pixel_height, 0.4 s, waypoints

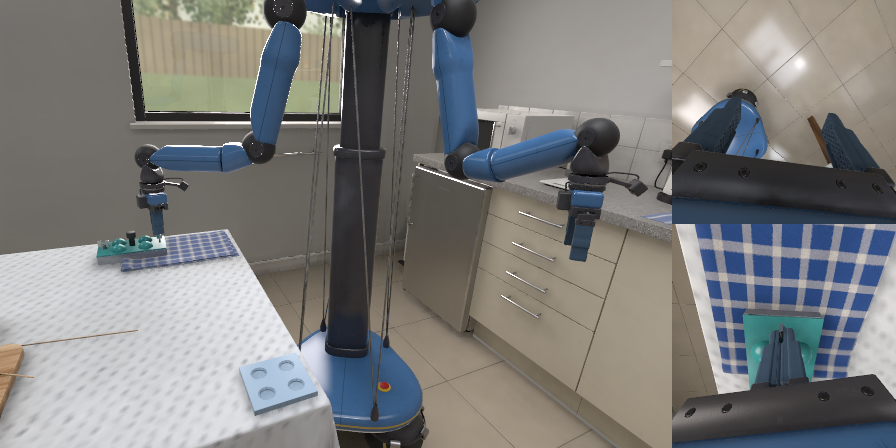R -531 453 1126, 1 100 0, 64 -1 -77, 3. L 513 300 747, 3 100 -8, -42 -6 -91, 94. Base. Camera 526, 2 34 94, 100 -5 0

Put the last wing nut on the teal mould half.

R158232061500500500497 L574246226 B500500500
